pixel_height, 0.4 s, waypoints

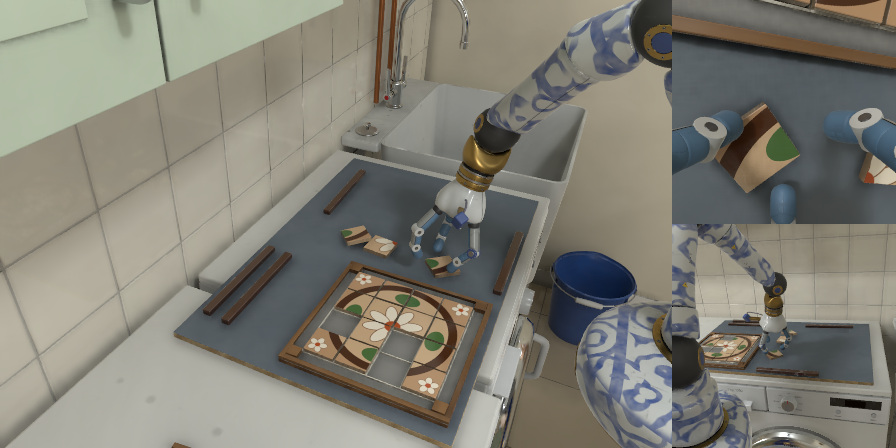R 195 604 819, -29 95 -7, -67 -15 73, 57, tips 0 -37 146, 31 18 147, -32 18 146. Base. Camera 651, 1 55 83, 100 -2 0

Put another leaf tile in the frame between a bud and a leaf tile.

R435258037500500500494t500505500i495498500m505498500 B500500500
